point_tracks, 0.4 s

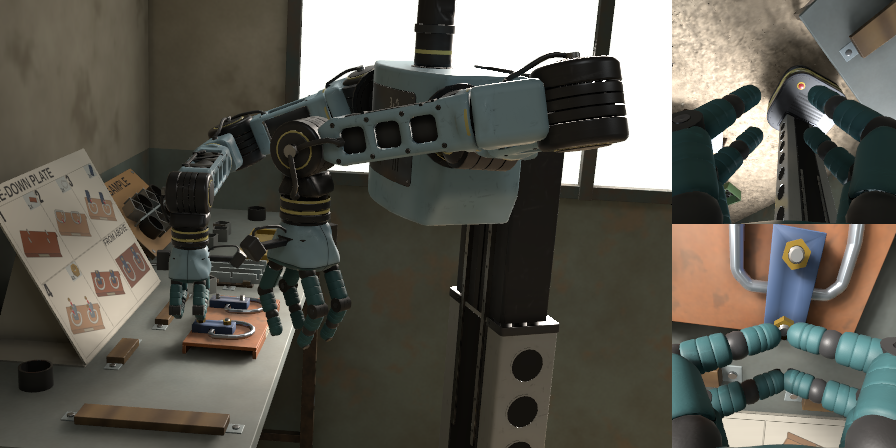R -242 164 1430, -4 97 24, 6 24 -97, 3, tips 19 -9 109, 19 10 109, -19 6 108, -19 -6 108. L -42 125 1048, -4 97 23, -70 -19 69, 33, tips 19 25 131, 19 -25 131, -19 -25 131, -19 25 131. Base. Camera 546, 4 -97 -24
0: (189.0, 252.0, 1.402)
1: (189.9, 319.3, 1.441)
2: (188.4, 324.1, 1.419)
3: (0.019, -0.009, 0.109)
4: (0.019, 0.010, 0.109)
5: (-0.019, 0.006, 0.108)
6: (-0.019, -0.006, 0.108)
10: (303.3, 230.2, 1.019)
11: (286.1, 320.1, 1.066)
12: (315.4, 332.1, 1.029)
13: (0.019, 0.025, 0.131)
14: (0.019, -0.025, 0.131)
15: (-0.019, -0.025, 0.131)
16: (-0.019, 0.025, 0.131)
base: (0.000, 0.000, 0.000)

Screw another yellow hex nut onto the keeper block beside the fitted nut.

0: (196.8, 249.6, 1.419)
1: (202.2, 317.7, 1.452)
2: (190.8, 319.3, 1.443)
3: (0.019, -0.005, 0.106)
4: (0.019, 0.002, 0.104)
5: (-0.019, 0.001, 0.105)
6: (-0.019, -0.002, 0.104)
10: (303.1, 230.3, 1.020)
11: (285.9, 320.2, 1.066)
12: (315.3, 332.3, 1.029)
13: (0.019, 0.024, 0.131)
15: (-0.019, -0.026, 0.131)
